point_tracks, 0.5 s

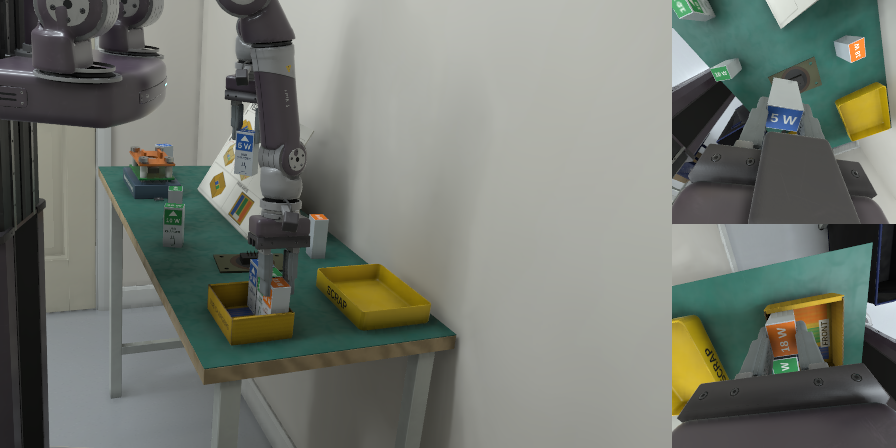R -101 108 1196, -6 98 19, -90 3 -44, 32. L -187 -189 1486, -9 95 31, 96 17 -24, 41. Base. Camera 1367, 10 -95 -31
0: (279.0, 217.3, 1.173)
1: (290.1, 284.9, 1.207)
2: (261.7, 287.1, 1.185)
10: (250.2, 77.5, 1.450)
11: (260.4, 136.4, 1.479)
12: (234.0, 132.4, 1.494)
base: (0.000, 0.000, 0.000)

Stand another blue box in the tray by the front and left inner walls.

0: (278.9, 217.8, 1.174)
1: (294.1, 285.0, 1.212)
2: (257.6, 287.9, 1.182)
10: (250.1, 77.4, 1.450)
11: (259.7, 136.2, 1.479)
12: (234.5, 132.5, 1.493)
